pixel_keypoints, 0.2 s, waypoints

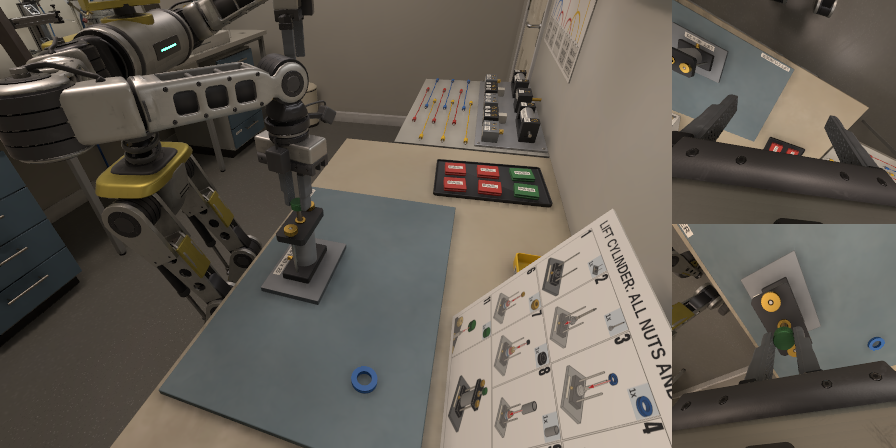R -69 -43 637, 4 80 60, 86 28 -43, 25. L -86 -360 763, 5 80 60, 7 -60 80, 110. Base. Camera 526, -5 -80 -60

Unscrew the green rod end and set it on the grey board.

R453369499456463485467464513 L452152500 B500500500
